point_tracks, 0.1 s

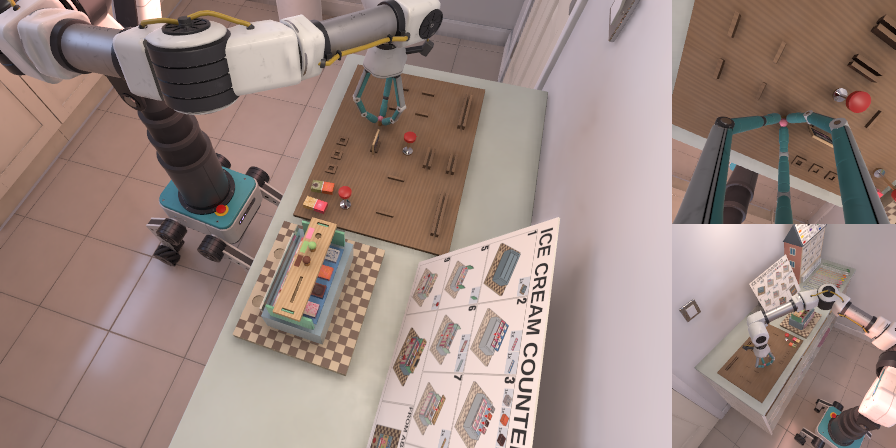R 102 -240 948, 4 48 88, -33 84 -44, 12, tips 0 -12 199, 10 6 199, -12 6 199. Base. Camera 1615, -4 -48 -88
0: (383.1, 74.3, 0.843)
1: (382.1, 111.2, 0.955)
2: (378.1, 121.5, 0.941)
3: (0.000, -0.012, 0.199)
4: (0.010, 0.006, 0.199)
5: (-0.012, 0.006, 0.199)
base: (0.000, 0.000, 0.000)

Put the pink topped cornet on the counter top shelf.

0: (383.1, 74.3, 0.843)
1: (381.4, 113.1, 0.953)
2: (378.9, 119.5, 0.944)
3: (0.000, -0.008, 0.199)
4: (0.008, 0.004, 0.199)
5: (-0.009, 0.004, 0.199)
